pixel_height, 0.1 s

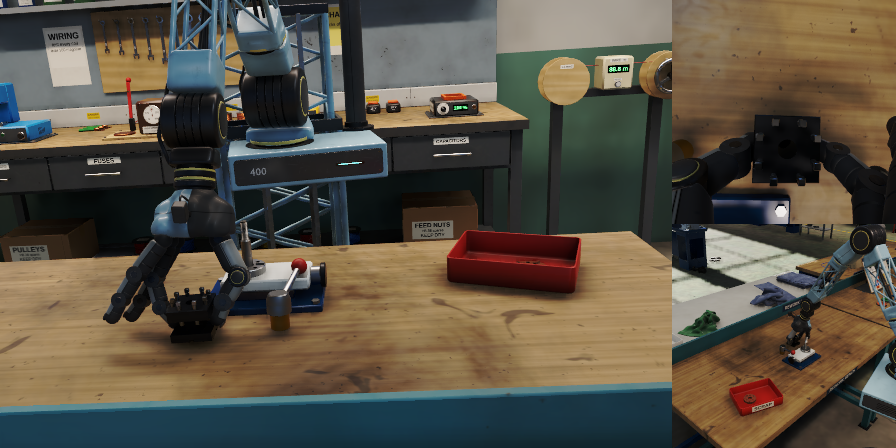R -226 372 833, -5 94 -34, -100 -4 4, 40, tips 0 -33 175, 30 108 170, 0 30 178, -30 103 173. Base. Camera 410, -2 29 96, 100 6 0

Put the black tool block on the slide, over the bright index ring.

R192296061500500500485t500528490i500496503m500457480r500505496 B500500500
